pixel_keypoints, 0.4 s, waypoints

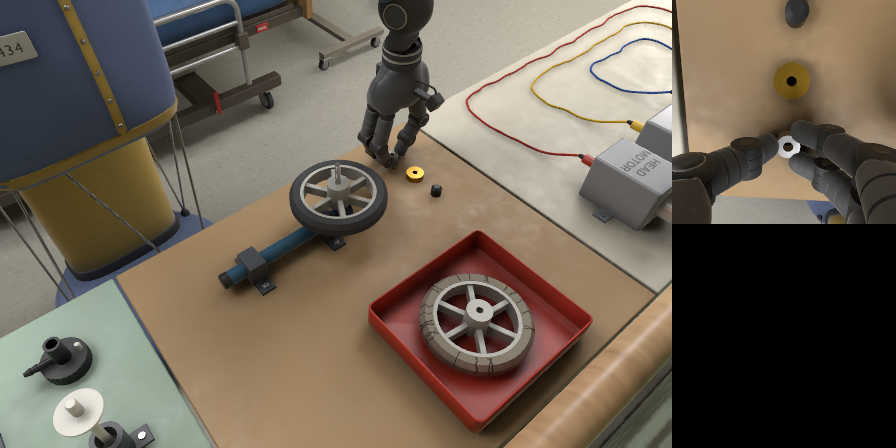R 104 -132 913, 2 66 75, -79 47 -39, 9, tips 0 -16 176, 15 15 177, -15 16 178. Camera 1384, -2 -66 -75

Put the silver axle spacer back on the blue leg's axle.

R562216384562317395552324398t500506498i500495498m500494498
